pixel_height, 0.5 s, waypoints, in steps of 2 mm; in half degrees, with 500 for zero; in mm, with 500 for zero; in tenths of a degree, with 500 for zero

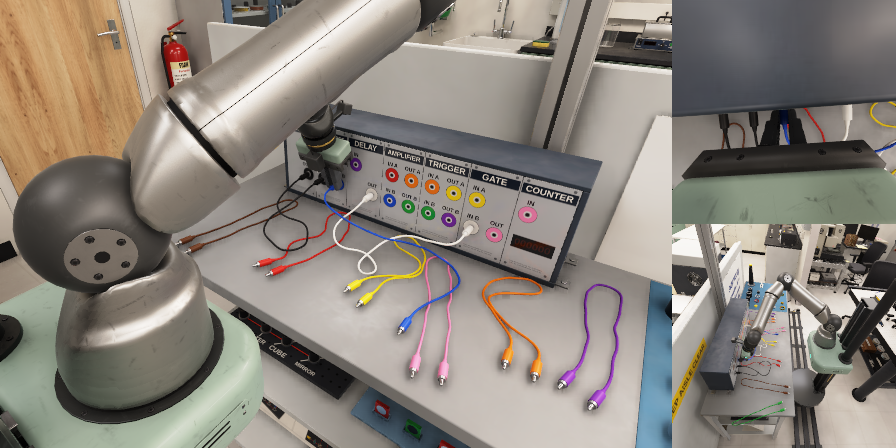R -1 406 828, 22 93 31, 81 1 -58, 11. Base. Camera 1306, 0 53 85, 100 -1 0

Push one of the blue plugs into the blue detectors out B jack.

R333182450500500500513 B500500500
